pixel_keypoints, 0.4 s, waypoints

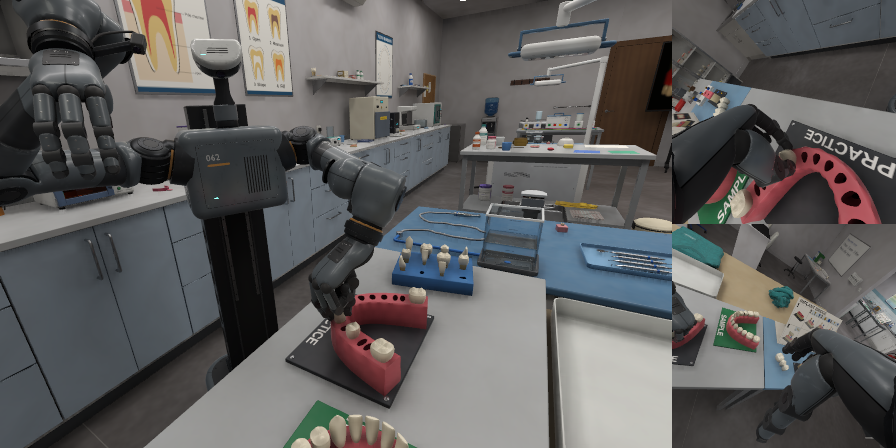R -298 -84 409, 4 94 34, 49 27 -83, 96, tips 17 -13 122, 29 106 123, 6 107 125, -18 107 121. L 6 153 557, 16 92 35, 87 -30 40, 3, tips 16 -34 123, 25 -62 124, 6 -45 64, -14 -43 56. Base. Camera 410, -5 -94 -33

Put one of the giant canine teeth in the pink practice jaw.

R239246500 L491539503507627501498634504t502496499i500504499m500500500r500500500 B500500500
